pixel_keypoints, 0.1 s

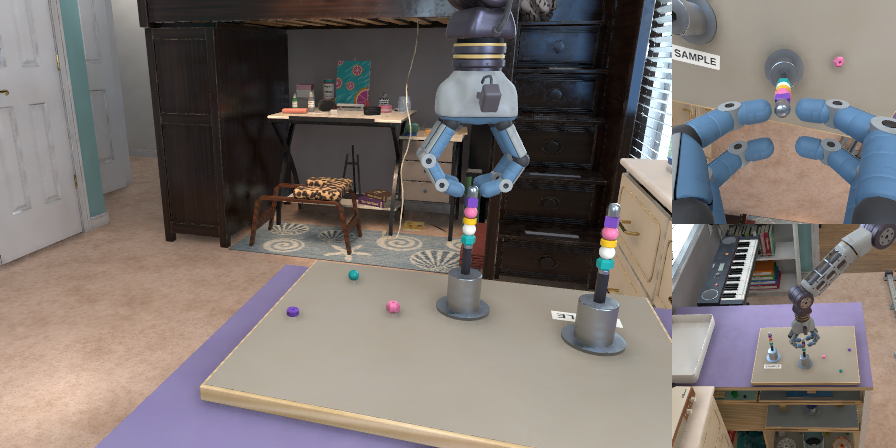R 166 -38 671, 0 95 30, -100 -1 3, 18, tips 18 -17 131, 18 17 131, -18 17 131, -18 -17 130. Base. Camera 334, 0 -95 -30

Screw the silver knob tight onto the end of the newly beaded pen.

R637307499643453502616454497t500500500i500500500m500500500r500500500 B500500500
